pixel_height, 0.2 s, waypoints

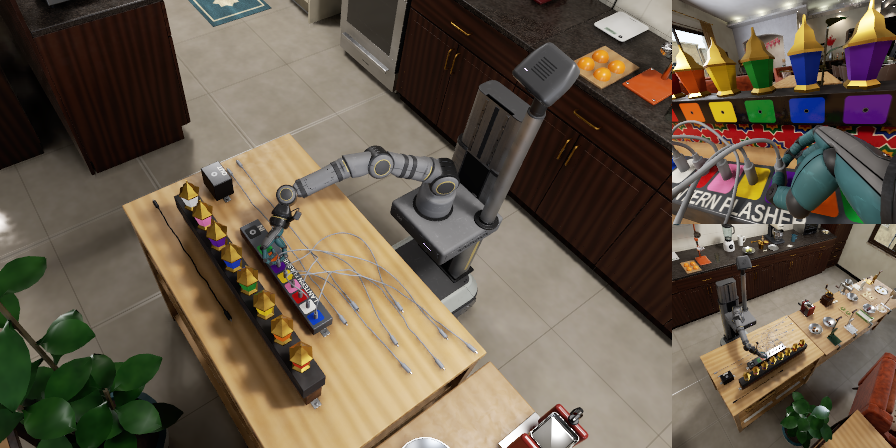R -103 1383 876, 38 63 -68, -88 1 -48, 3, tips 15 27 91, 16 49 92, 5 38 54. Base. Camera 1444, 4 80 60, 100 -5 0

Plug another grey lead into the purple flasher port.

R277263060500500500497t500504498i501495497m500500500 B500500500
